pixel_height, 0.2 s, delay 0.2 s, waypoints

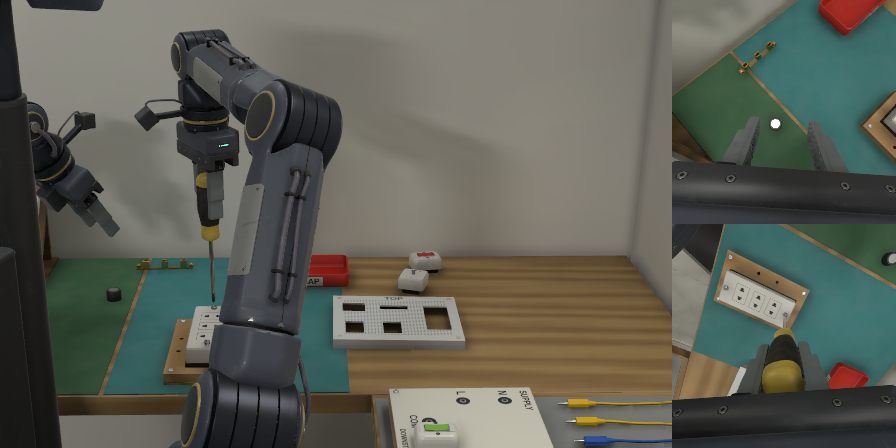R -182 514 1438, 1 100 -1, -52 2 85, 29. L -372 582 1552, 39 84 38, 70 0 -71, 50. Base. Camera 726, 0 35 94, 100 0 0

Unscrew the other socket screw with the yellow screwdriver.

R209208209501595500471 L099222144500500500500 B500500500
